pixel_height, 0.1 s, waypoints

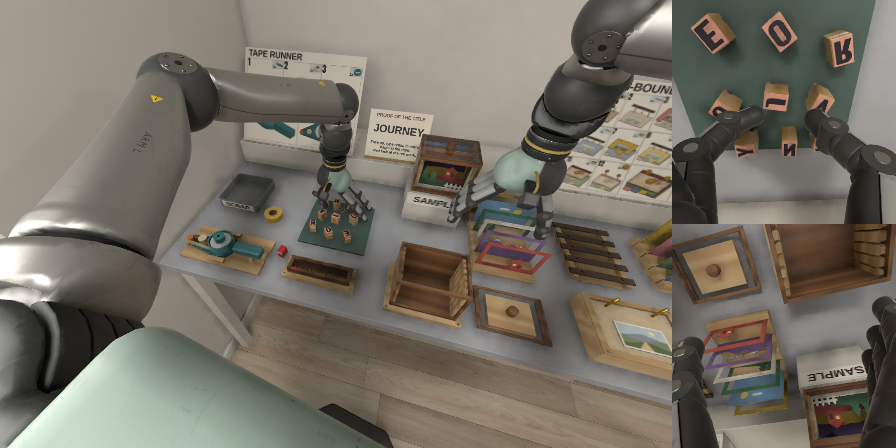R 297 357 329, 0 100 0, -91 0 41, 126, tips 0 -75 145, 23 74 147, 0 74 147, -23 74 147. L -9 538 549, -3 100 1, -94 -3 35, 31, tips 0 26 145, 23 -103 129, 0 -23 146, -23 -103 129. Base. Camera 615, 0 75 67, 100 0 0

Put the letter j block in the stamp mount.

R495219258500500500500 L332205078500501500501t500501500i500500499m500499500r500500499 B500500500
